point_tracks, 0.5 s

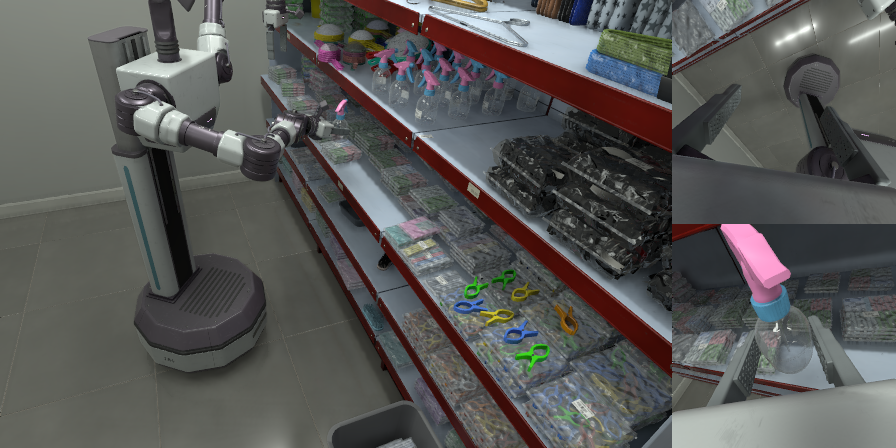R 19 -343 1564, 72 -9 69, 64 47 -61, 58. L -206 -610 1541, -4 81 59, -28 56 -78, 104. Camera 1592, 4 -81 -59
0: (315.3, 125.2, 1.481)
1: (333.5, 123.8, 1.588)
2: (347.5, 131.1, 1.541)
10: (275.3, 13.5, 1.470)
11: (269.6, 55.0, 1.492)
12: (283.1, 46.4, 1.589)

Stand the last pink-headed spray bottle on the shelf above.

0: (310.9, 85.6, 1.419)
1: (327.5, 86.5, 1.529)
2: (342.6, 92.1, 1.489)
10: (275.3, 13.5, 1.470)
11: (269.7, 55.0, 1.492)
12: (283.1, 46.3, 1.589)
